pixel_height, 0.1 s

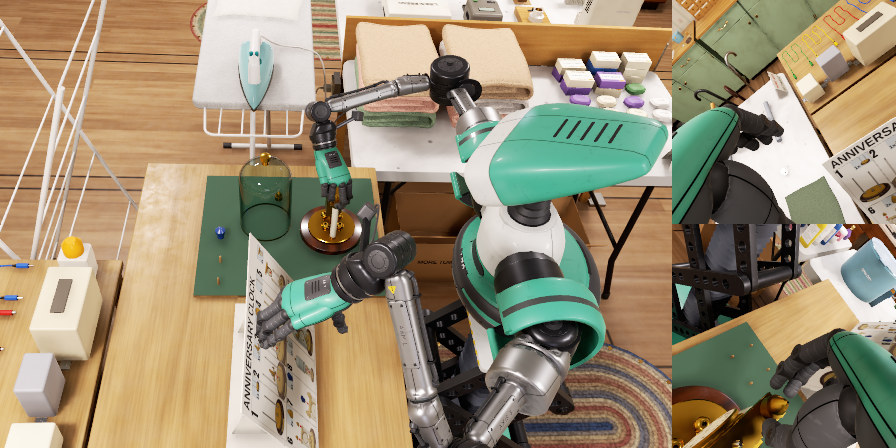R 86 1149 1150, -1 100 -1, 46 0 -89, 27, tips 15 26 124, 24 67 126, 7 68 125, -10 41 66, -21 39 59. L 13 844 563, 0 100 0, 100 0 4, 96, tips 15 12 123, 21 -106 124, 4 -106 125, -13 -107 122, -28 -104 102. Base. Camera 1336, 5 73 68, 100 -7 0

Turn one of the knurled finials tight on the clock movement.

R336197186501444500500t499500500i500500500m500500500r500500500l500500499 L303326492 B500500500
